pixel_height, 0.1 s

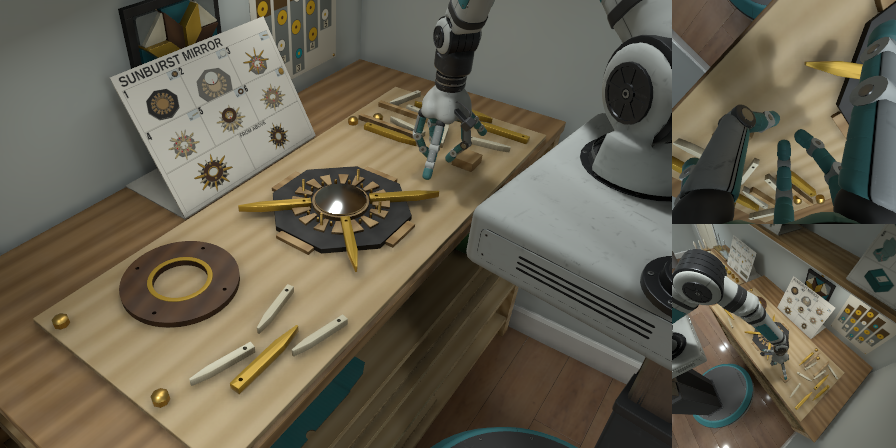R 225 659 1082, -1 100 0, -78 -1 63, 28, tips 0 -22 147, 113 -37 129, 13 18 147, -13 18 147, -113 -37 129. Base. Camera 743, 0 62 78, 100 -1 0

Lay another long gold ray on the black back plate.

R453143082500467500500t500500501i500500500m500500500r500500500l500500500 B500500500
